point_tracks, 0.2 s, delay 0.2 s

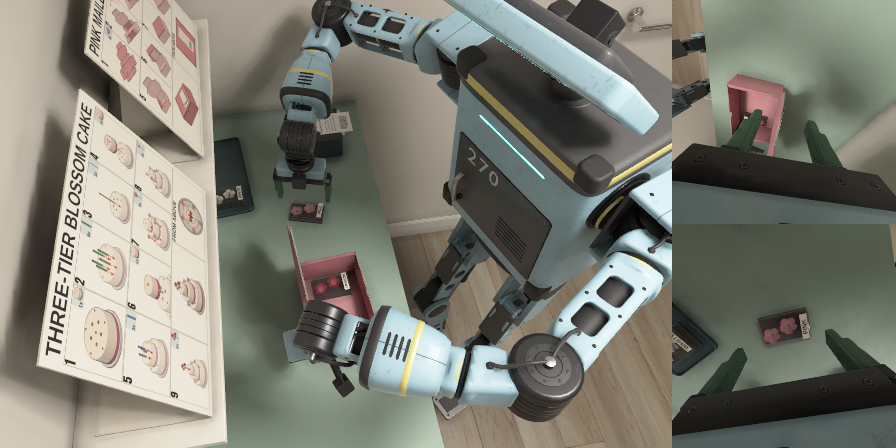R -80 -74 1383, 2 57 82, 99 10 -9, 110. L -33 225 997, -5 34 94, -97 21 -13, 60. Base. Camera 1184, 0 -56 -83
0: (299.9, 162.5, 1.284)
1: (278.0, 191.4, 1.389)
2: (328.7, 196.1, 1.377)
10: (318.5, 337.2, 0.884)
11: (295.2, 351.9, 0.992)
12: (338.1, 341.3, 1.002)
base: (0.000, 0.000, 0.000)

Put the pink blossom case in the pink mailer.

0: (301.6, 176.0, 1.327)
1: (280.3, 203.0, 1.432)
2: (329.5, 207.7, 1.420)
10: (318.4, 337.3, 0.884)
11: (295.1, 351.9, 0.992)
12: (338.0, 341.4, 1.002)
